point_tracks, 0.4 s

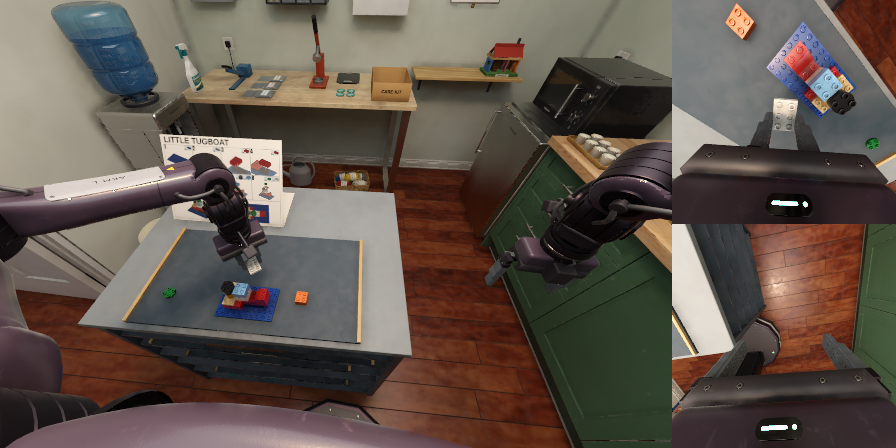R 391 125 510, 0 67 74, 99 12 -10, 110. L -231 103 658, 0 66 75, -85 40 -35, 31. Base. Camera 669, 0 -67 -75
0: (558.8, 248.5, 0.420)
1: (487.3, 277.6, 0.517)
2: (552.9, 286.3, 0.503)
10: (236.8, 232.9, 0.568)
11: (241.2, 264.9, 0.649)
12: (259.2, 256.4, 0.667)
base: (0.000, 0.000, 0.000)

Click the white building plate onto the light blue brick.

0: (559.0, 248.6, 0.421)
1: (487.4, 277.6, 0.517)
2: (553.0, 286.3, 0.503)
10: (223.4, 243.5, 0.518)
11: (237.3, 275.3, 0.602)
12: (242.5, 268.9, 0.614)
